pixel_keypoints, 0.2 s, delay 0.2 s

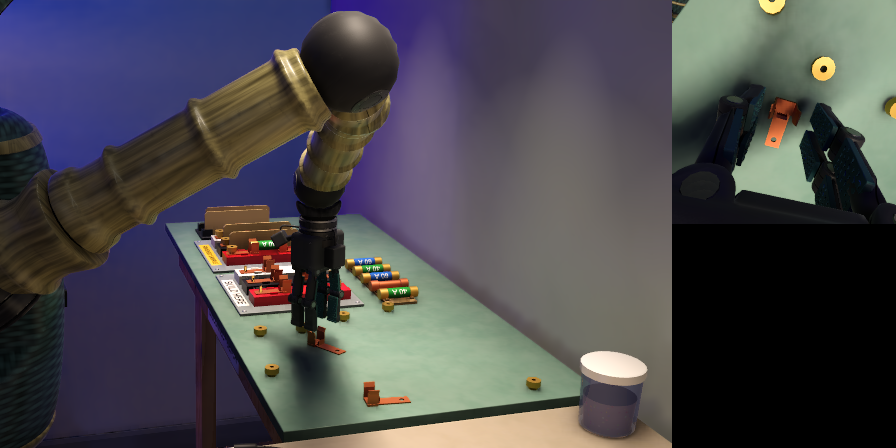R -35 154 1605, -3 97 25, 64 -18 75, 47. Base. Camera 621, 3 -97 -26

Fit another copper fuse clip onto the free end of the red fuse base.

R482540501467648501493633501 B500500500
